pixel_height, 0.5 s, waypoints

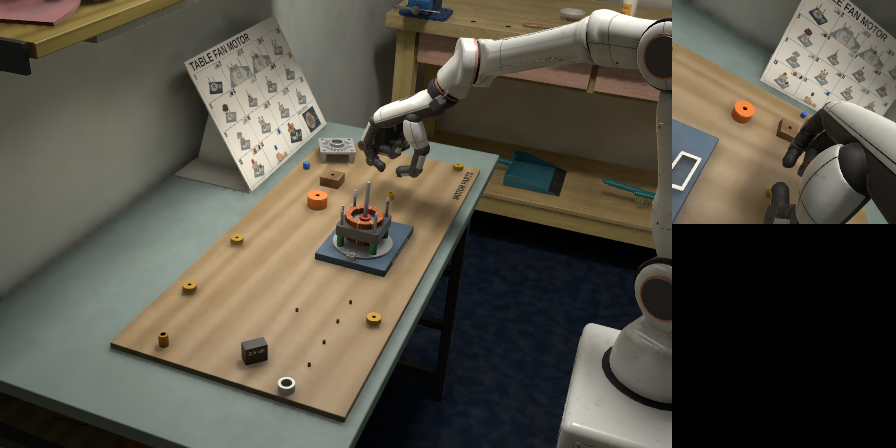R 144 690 1403, -2 100 -5, -85 0 53, 11, tips 25 44 155, 25 90 157, 9 62 105, -14 57 94, -30 55 84. Base. Camera 766, 2 50 86, 100 -4 0

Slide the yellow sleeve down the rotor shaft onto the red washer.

R392173070500501500499t500500500i500500500m500500500r500500500l500500500 B500500500
